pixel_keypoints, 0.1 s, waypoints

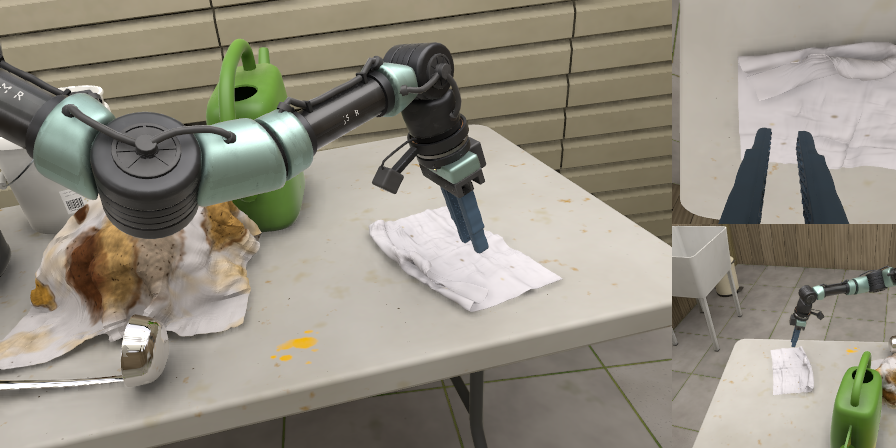R 181 18 693, 39 75 54, -38 -41 83, 20. Camera 444, -12 -87 -47

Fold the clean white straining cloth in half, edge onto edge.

R601407490633531490615510490
